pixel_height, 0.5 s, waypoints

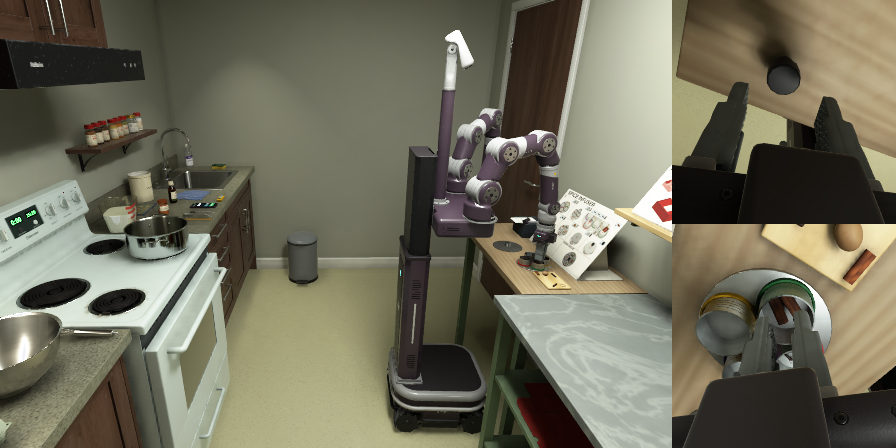R 861 751 1599, 1 100 0, -74 1 -67, 16. L 760 725 2051, 0 100 0, 25 0 -97, 54. Base. Camera 808, 0 35 94, 100 0 0

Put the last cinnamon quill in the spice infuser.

R539257075500550500505 L481214084 B500500500
